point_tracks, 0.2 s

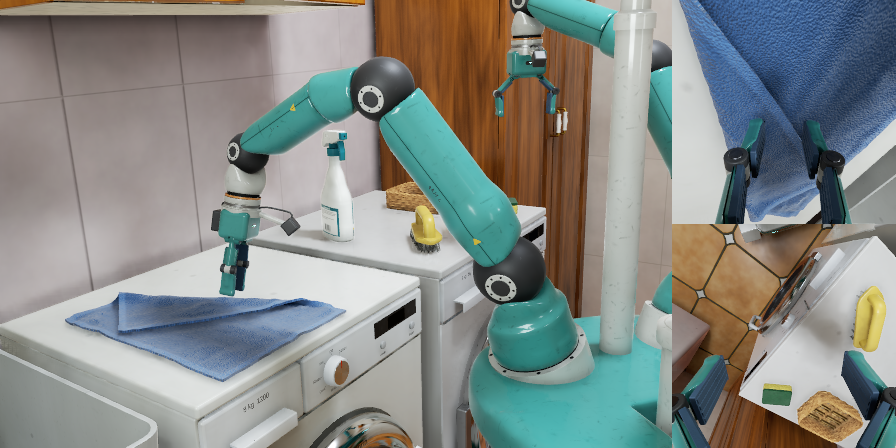R 404 -232 1428, 5 96 26, -100 6 -2, 96. L -182 106 1179, -13 98 14, -23 10 -97, 34. Camera 469, -5 -96 -26
0: (525.5, 56.3, 1.396)
1: (551.1, 112.7, 1.429)
2: (497.2, 115.7, 1.427)
10: (239.7, 216.4, 1.163)
11: (225.9, 286.3, 1.154)
12: (237.6, 280.5, 1.205)

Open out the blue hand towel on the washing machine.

0: (525.4, 56.3, 1.396)
1: (551.0, 112.7, 1.429)
2: (497.1, 115.7, 1.426)
10: (211.1, 220.5, 1.149)
11: (197.4, 291.3, 1.141)
12: (206.2, 284.1, 1.194)
